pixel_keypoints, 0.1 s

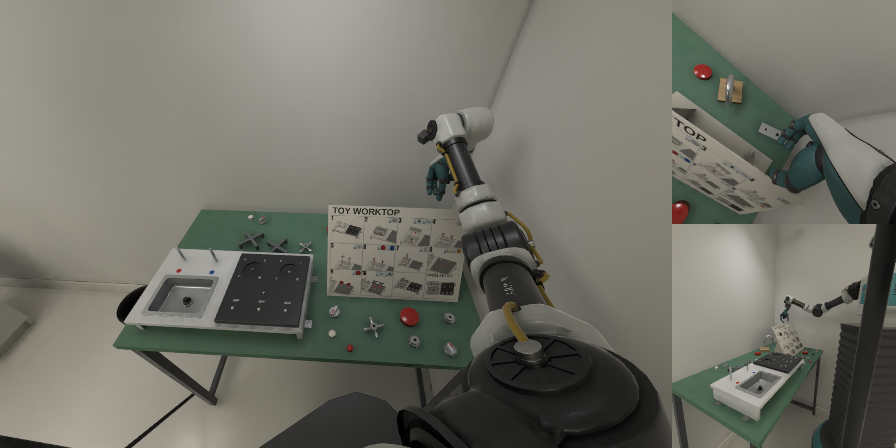R 298 -91 776, 0 91 41, -1 -41 91, 36, tips 15 21 125, 24 72 125, 6 72 126, -10 40 66, -21 39 60. Base. Head -30 44. Camera 1568, -1 -72 -69

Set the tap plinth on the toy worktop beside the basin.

R605391502601456507595450497t500500500i500500500m500500500r500500499l500500500 B486499475 E501500
